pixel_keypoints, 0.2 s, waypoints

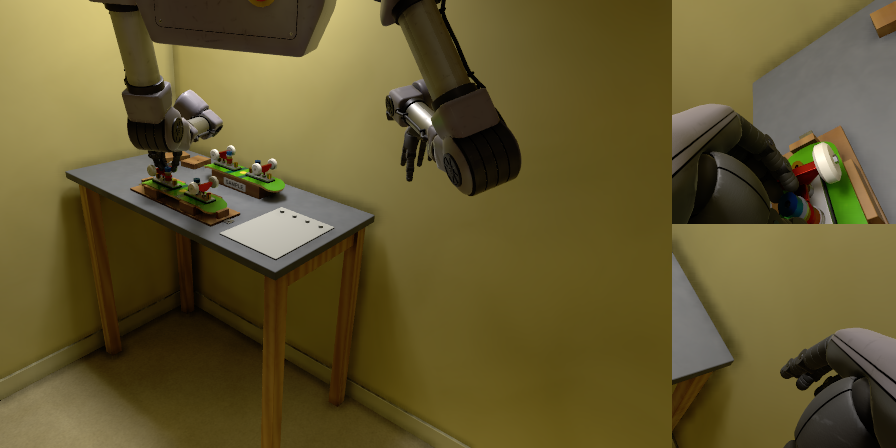R 179 -136 1127, -8 90 43, 10 -42 90, 96, tips 15 -12 123, 26 105 124, 5 106 125, -16 106 122, -40 102 103. L -503 -173 1372, -9 90 42, 91 25 -33, 20, tips 15 -29 124, 22 -64 125, 5 -65 125, -11 -40 66, -27 -38 60. Base. Camera 1348, 8 -90 -43

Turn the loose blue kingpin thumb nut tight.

Rt500500500i500500500 L330354500337414501329411499t500495500i500504500m500505500r500500500l500500500 B500500500
